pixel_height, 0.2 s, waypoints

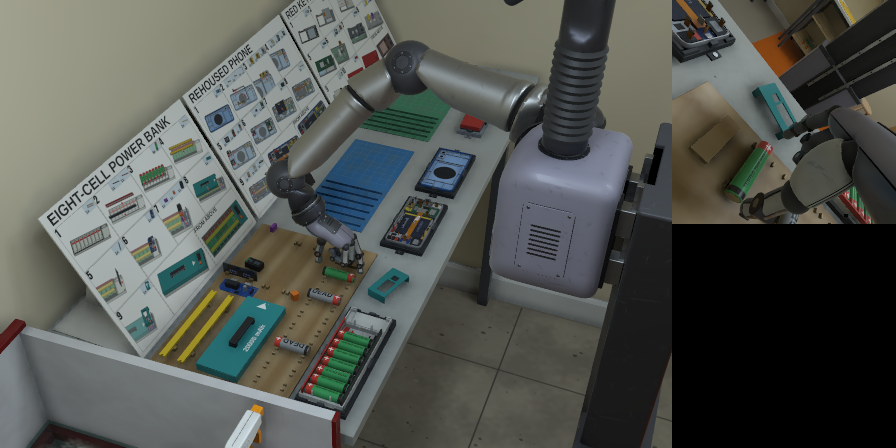R -7 1024 1211, 0 100 0, 92 0 -39, 49, tips 12 -3 104, 13 81 105, 5 36 62, -8 34 55. Base. Camera 1065, -1 61 79, 100 1 0

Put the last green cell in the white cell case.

R338263037500500500501t500500500i500501500m500500500r500500499 B500500500
